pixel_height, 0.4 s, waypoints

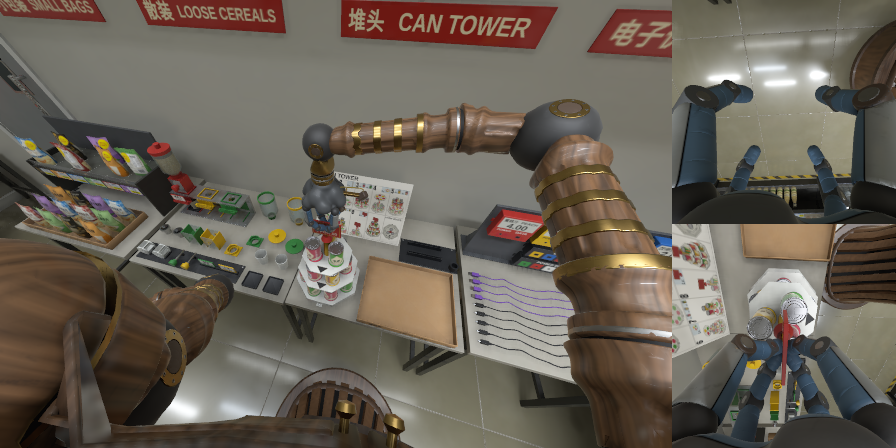R -31 551 463, 1 100 -2, -85 0 -53, 5, tips 0 -12 177, 12 2 177, 1 12 177, -12 -2 176. L -747 903 143, 0 100 0, 89 0 45, 120, tips 0 70 179, 69 0 179, 0 -69 179, -69 0 179. Base. Camera 901, 0 76 65, 100 0 0

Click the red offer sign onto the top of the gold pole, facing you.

R325228329500500500495t501529478i458498463m499460465r541502465 L120359000500500500501t500500500i500500500m500500500r500500500 B500500500
